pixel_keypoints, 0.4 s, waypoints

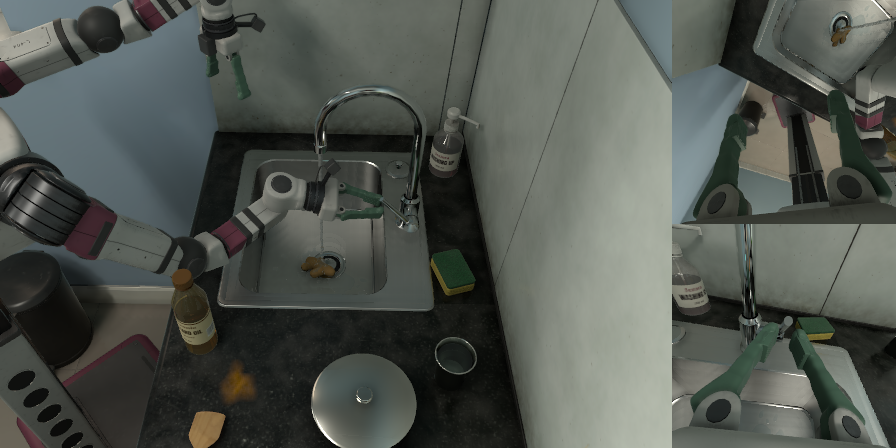R 86 -38 1243, 98 14 17, -1 80 -60, 16. L -234 -308 1249, -1 67 74, 69 54 -48, 100. Camera 1857, 1 -67 -74

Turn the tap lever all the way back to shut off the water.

R484461502538468498537479506 L384211501
